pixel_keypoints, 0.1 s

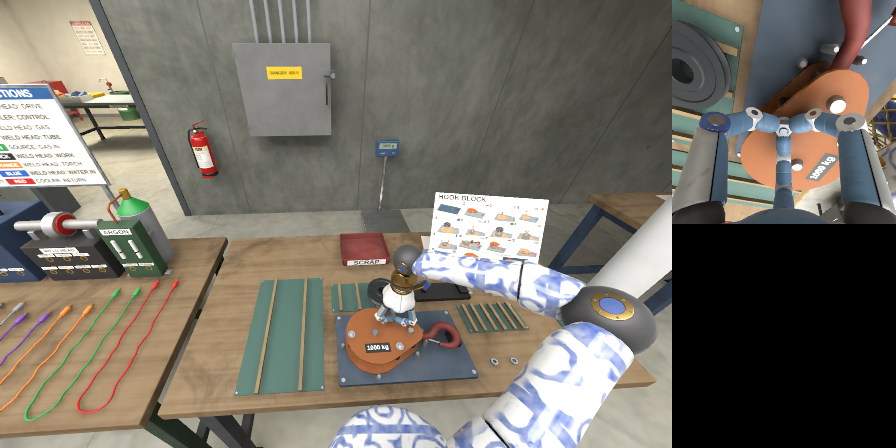R 174 286 744, 0 80 60, -13 60 -79, 13, tips 0 -14 131, 11 8 132, -14 8 133. Base. Camera 744, 0 -80 -60

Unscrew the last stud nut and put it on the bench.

R562602499558629503555647496t500498500i502501500m500499500 B500500500
